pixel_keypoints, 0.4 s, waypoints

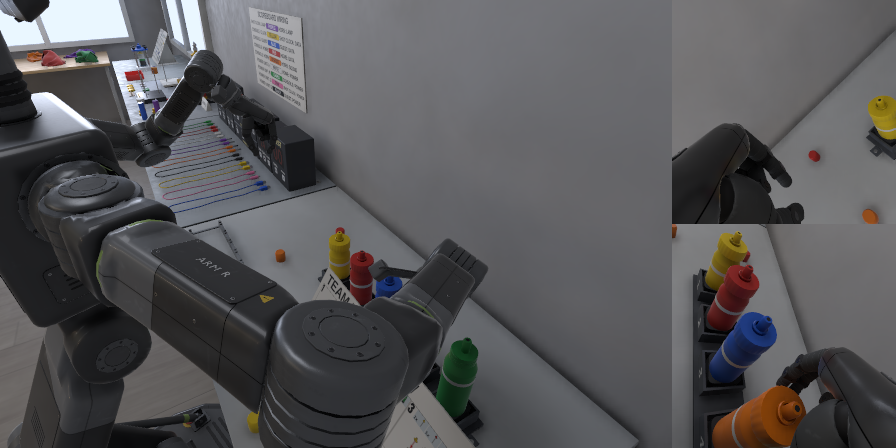R 165 170 723, 1 84 55, 15 -54 82, 61, tips 16 9 124, 24 85 125, 7 85 126, -10 40 66, -22 39 59. L -186 -189 973, 1 83 55, -95 19 -26, 8, tips 15 -30 125, 15 -63 126, 6 -43 75, -10 -40 66, -22 -39 59. Base. Camera 732, -1 -83 -56

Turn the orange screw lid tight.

R593558501601652508571613494t500500500i500501500m500500500r500500500l500500500 L420317500t500500500i501500500m500500499r500500500l500500500 B500500500
